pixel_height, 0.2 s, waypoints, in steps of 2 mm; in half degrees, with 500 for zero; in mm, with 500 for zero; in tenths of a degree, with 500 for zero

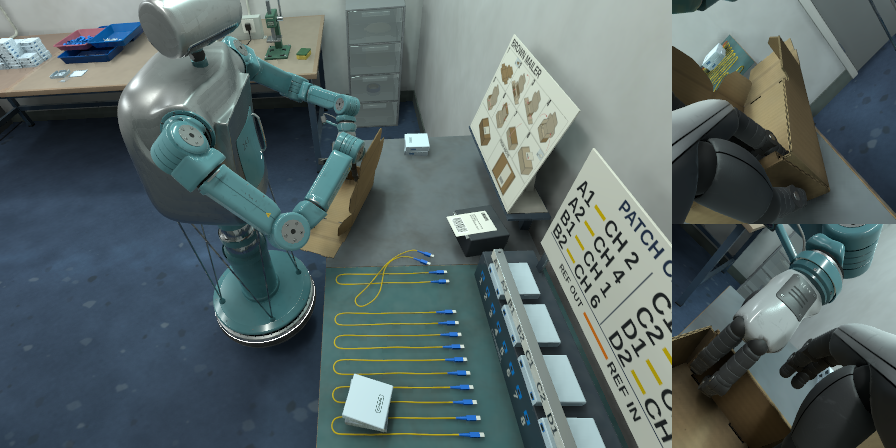R 21 729 930, 12 98 17, 16 -19 97, 80, tips 15 -1 124, 21 94 125, 4 94 125. L -32 791 987, -1 100 -7, 9 7 99, 5, tips 15 -39 124, 22 -56 125, 4 -62 125. Base. Camera 1621, -5 73 68, 100 7 0

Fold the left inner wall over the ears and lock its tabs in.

R355166446500502500499t500499500i500500500m500499500 L340170415500493500495t503481493i499512495m500506498 B501501500
